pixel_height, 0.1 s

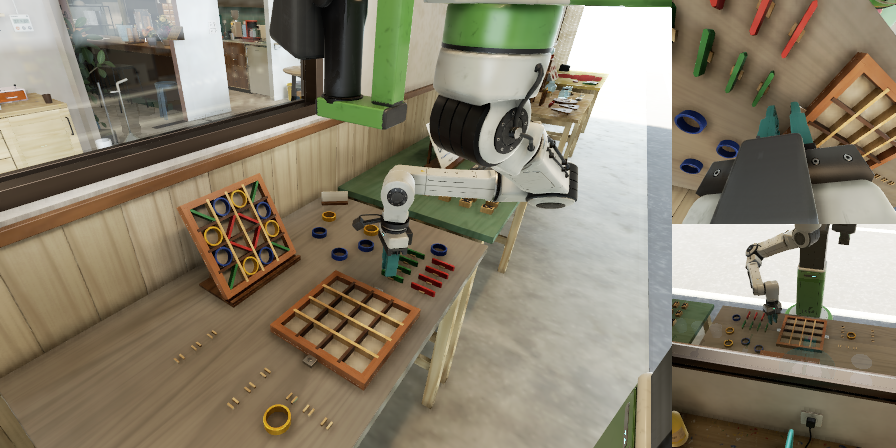R 150 588 772, 0 100 0, 15 0 -99, 20. Base. Camera 650, 1 51 86, 100 -2 0

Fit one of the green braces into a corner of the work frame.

R389265062500519500500
